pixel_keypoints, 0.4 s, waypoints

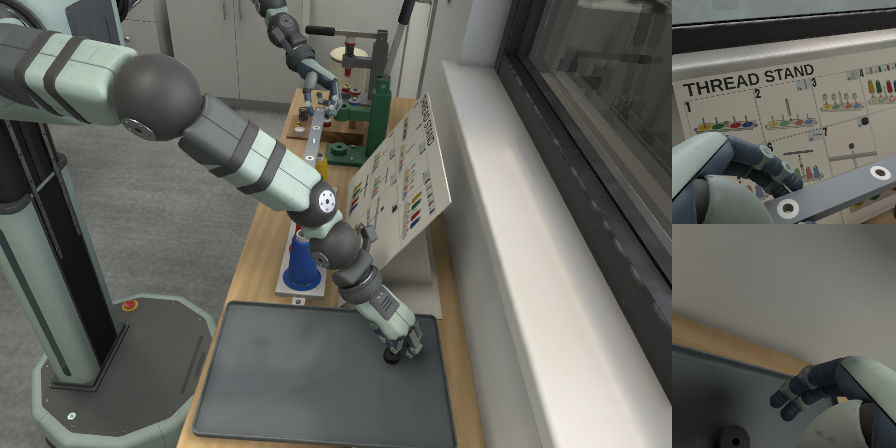R 90 180 753, 4 68 74, 80 42 -43, 40, tips 12 13 105, 20 65 105, 5 66 105, -8 34 55. L -34 -235 993, -10 99 -11, -100 -10 1, 22, tips 12 -22 104, 20 -57 105, 6 -57 105, -8 -34 55. Base. Camera 1430, 7 -78 -62

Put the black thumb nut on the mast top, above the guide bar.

R559626532539670529573701527t500501500i500499500m500499500r500500500 L489250500475330500492333500t500500500i500501501r500500501 B500500500
